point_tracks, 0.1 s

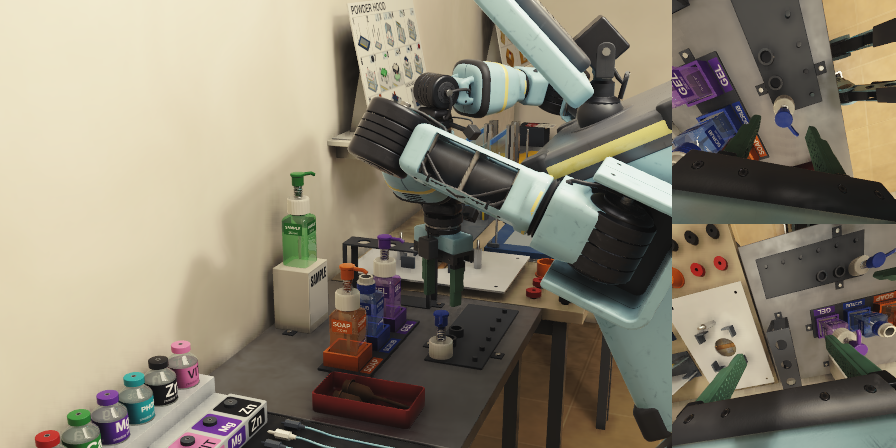R 203 -65 1831, 2 96 28, -40 26 -88, 110. L 194 127 1627, 2 96 29, 55 23 -80, 63. Base. Camera 1491, -2 -96 -28
0: (434.6, 133.5, 1.798)
1: (443.3, 184.2, 1.888)
2: (424.0, 198.7, 1.774)
10: (442.1, 229.7, 1.593)
11: (456.3, 299.2, 1.594)
12: (426.8, 286.0, 1.660)
base: (0.000, 0.000, 0.000)

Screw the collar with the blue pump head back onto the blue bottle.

0: (434.6, 133.5, 1.797)
1: (443.4, 184.2, 1.888)
2: (424.0, 198.7, 1.774)
10: (441.5, 237.8, 1.597)
11: (455.6, 307.1, 1.598)
12: (426.3, 293.7, 1.664)
